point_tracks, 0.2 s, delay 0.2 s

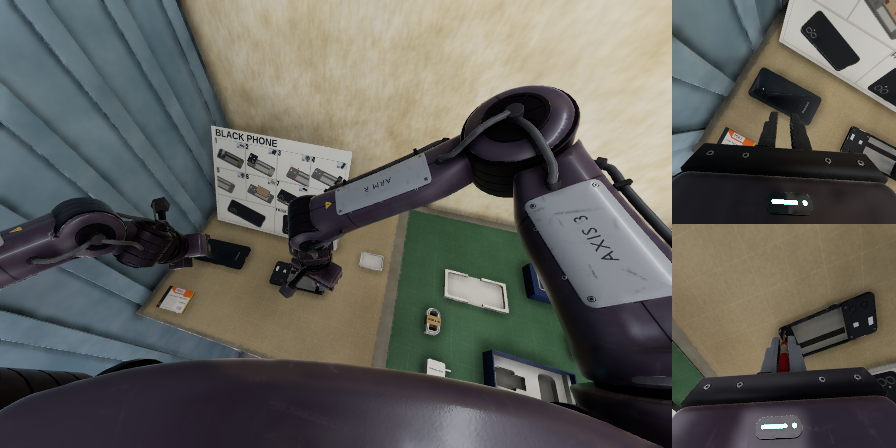R -44 159 630, 0 59 81, -86 -42 31, 10. L -348 67 616, -8 16 98, 99 -14 10, 17. Base. Head 5 54. Camera 1511, 0 -59 -81
0: (315.2, 262.4, 0.533)
1: (323.2, 286.1, 0.625)
2: (313.6, 280.4, 0.635)
10: (172.5, 246.0, 0.498)
11: (207.5, 248.0, 0.618)
12: (192.3, 250.2, 0.614)
base: (0.000, 0.000, 0.000)
head: (0.089, 0.942)

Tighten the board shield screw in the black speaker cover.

0: (315.8, 264.1, 0.536)
1: (319.1, 288.2, 0.627)
2: (318.0, 281.0, 0.639)
10: (172.6, 245.8, 0.499)
11: (207.5, 247.9, 0.619)
12: (192.4, 250.0, 0.615)
head: (0.091, 0.943)
